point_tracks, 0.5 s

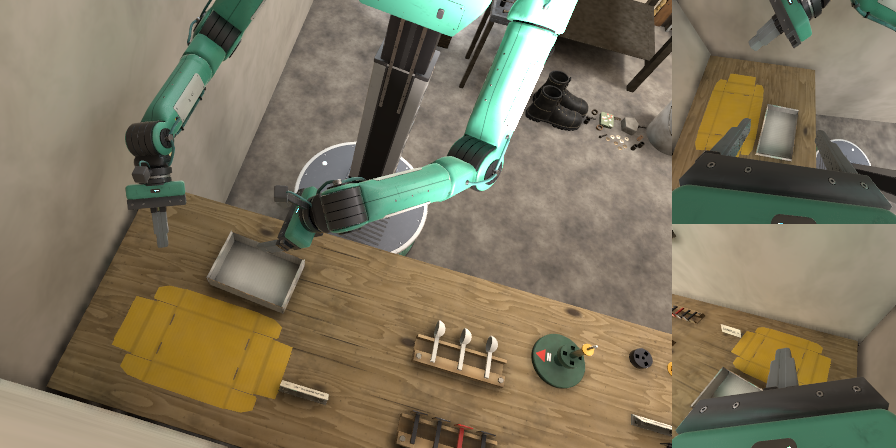R -360 36 1025, 7 99 15, -96 10 -25, 0. L -125 2 1002, -67 14 73, 32 -83 45, 95. Base. Camera 2097, 9 -43 -90
0: (154.5, 182.4, 1.006)
1: (166.6, 239.6, 1.027)
2: (156.5, 240.7, 1.022)
10: (310.7, 215.0, 0.915)
11: (283.6, 200.7, 1.028)
12: (262.3, 248.1, 0.976)
base: (0.000, 0.000, 0.000)

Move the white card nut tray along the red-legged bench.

0: (115.6, 231.4, 0.899)
1: (125.7, 287.7, 0.950)
2: (114.3, 288.3, 0.944)
10: (307.2, 215.2, 0.910)
11: (281.7, 200.8, 1.025)
12: (260.0, 248.5, 0.975)
